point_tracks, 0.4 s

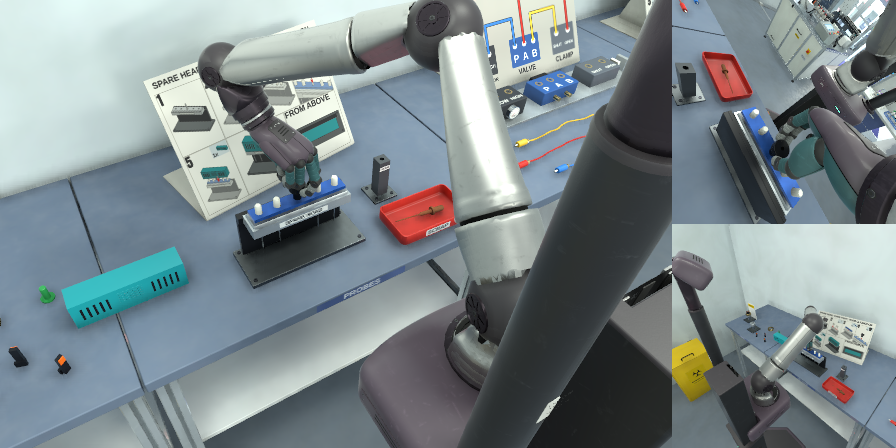R -70 -71 952, -1 70 71, 89 33 -32, 23, tips 15 27 125, 24 65 126, 7 66 126, -10 40 66, -21 39 60. Base. Camera 1657, 1 -70 -71
0: (292.3, 127.3, 0.867)
1: (285.4, 179.5, 0.959)
2: (306.4, 186.8, 0.945)
3: (0.015, 0.027, 0.125)
4: (0.024, 0.065, 0.126)
5: (0.007, 0.066, 0.126)
6: (-0.010, 0.040, 0.066)
7: (-0.021, 0.039, 0.060)
base: (0.000, 0.000, 0.000)

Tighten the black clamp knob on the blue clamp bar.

0: (292.0, 127.4, 0.867)
1: (289.8, 180.6, 0.957)
2: (301.4, 185.8, 0.947)
3: (0.017, 0.051, 0.117)
4: (0.022, 0.052, 0.122)
5: (0.005, 0.055, 0.121)
6: (-0.010, 0.040, 0.061)
7: (-0.020, 0.040, 0.056)
